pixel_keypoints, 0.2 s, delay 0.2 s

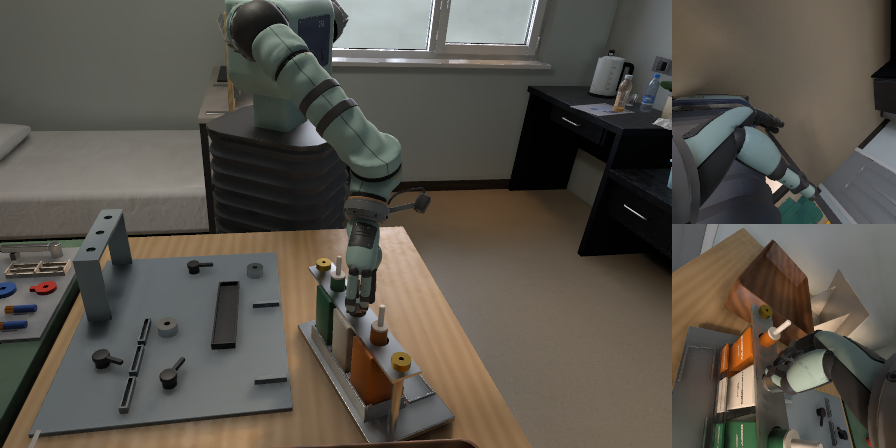R 37 111 708, -4 88 47, -27 45 -85, 9, tips 26 34 101, 20 52 104, 5 58 105. L 87 -136 1646, 52 51 -68, -12 -75 -65, 81, tips 13 10 103, 18 -89 104, 3 -90 105. Base. Camera 1469, 4 -88 -47

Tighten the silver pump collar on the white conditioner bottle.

R526501503526587529515630476t484470503i500518501m500512501 L505416501522421501525456501 B500500500
